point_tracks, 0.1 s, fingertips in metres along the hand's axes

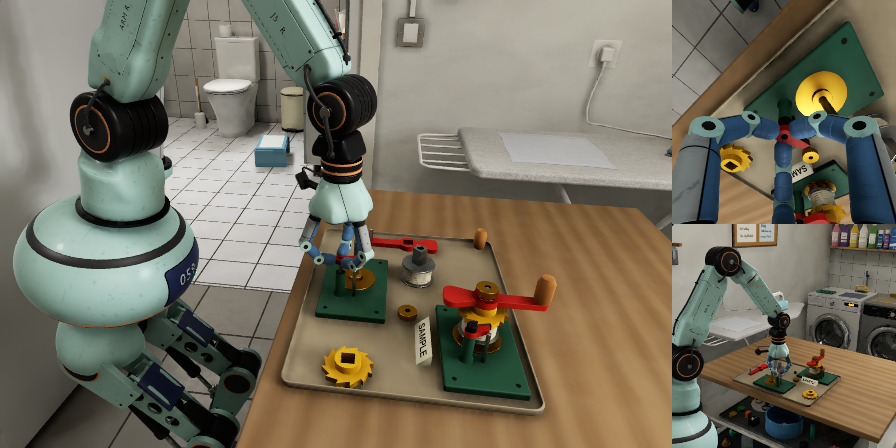R 6 62 727, -1 88 48, 97 -10 20, 13, tips 0 -14 131, 13 7 132, -14 7 132. Base. Camera 479, 2 -88 -48
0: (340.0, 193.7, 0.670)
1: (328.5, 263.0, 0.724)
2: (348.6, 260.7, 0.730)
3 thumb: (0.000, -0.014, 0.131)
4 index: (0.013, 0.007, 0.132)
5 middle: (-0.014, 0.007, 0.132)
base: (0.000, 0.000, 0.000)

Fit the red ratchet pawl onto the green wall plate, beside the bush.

0: (339.9, 198.9, 0.674)
1: (332.5, 267.1, 0.729)
2: (344.6, 265.6, 0.733)
3 thumb: (0.000, -0.011, 0.130)
4 index: (0.007, 0.005, 0.129)
5 middle: (-0.008, 0.003, 0.128)
